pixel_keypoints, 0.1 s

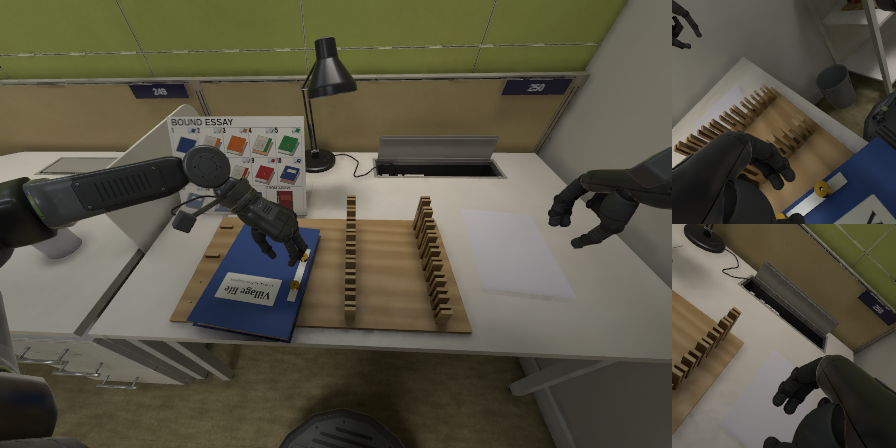R 372 9 386, 2 70 72, 5 -72 69, 30, tips 15 25 124, 24 69 125, 7 69 126, -10 40 66, -21 39 59. L -115 69 520, 3 70 72, -97 -16 20, 31, tips 15 -24 124, 24 -70 126, 6 -70 126, -10 -40 66, -21 -40 59. Base. Head 13 40. Camera 558, -2 -69 -72

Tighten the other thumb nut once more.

R797409500743527495722490504t500500500i500500500m500499500r500500500l500500500 L425464502426527497452530505t500500500i500500500m500500500r500500500l500500500 B500500500 E500500
